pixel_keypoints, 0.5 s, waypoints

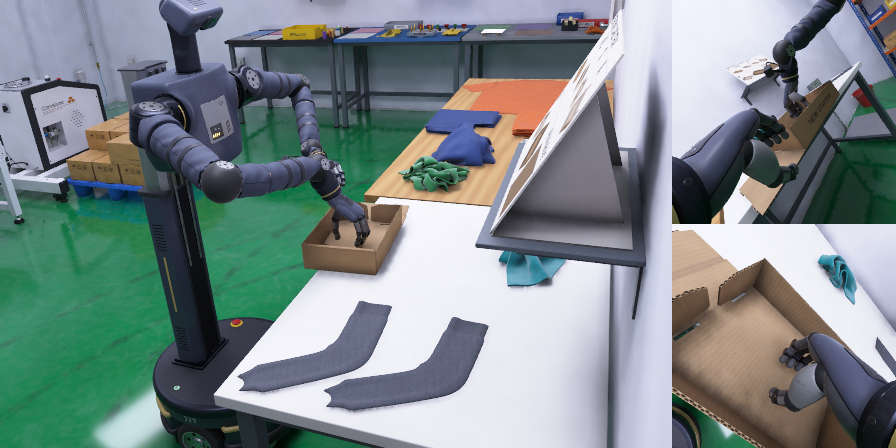R 34 37 1677, -10 89 45, 98 17 -12, 41, tips 15 19 124, 21 75 125, 4 75 125, -13 76 122, -27 78 109. L -21 -95 1885, 27 93 -23, -20 29 93, 42, tips 15 -18 124, 21 -75 125, 3 -75 125, -12 -76 122, -28 -78 109. Base. Camera 1575, -8 -90 -42

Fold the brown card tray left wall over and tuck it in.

R516467503499521503523528502t500500500i500499500m500500500r500500500l500500500 L482401500490457498494449502t500500500i500500500m500500500l500500500 B500500500
